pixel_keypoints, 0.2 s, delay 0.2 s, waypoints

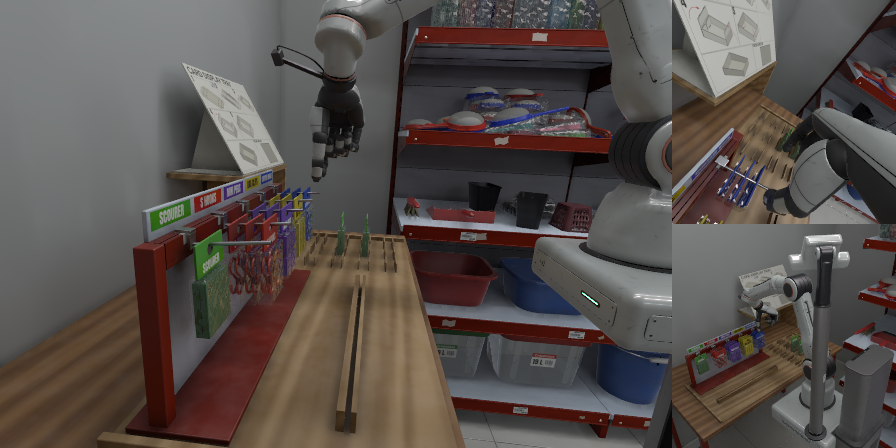R -35 -121 828, -15 96 24, 9 -23 97, 49, tips 21 18 177, 21 114 178, 9 62 105, -14 57 94, -30 55 85. Base. Camera 356, 4 -97 -24

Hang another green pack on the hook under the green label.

R503362630494436628497431625t500500500i500500500m500500500r500500500l500500500 B500501500
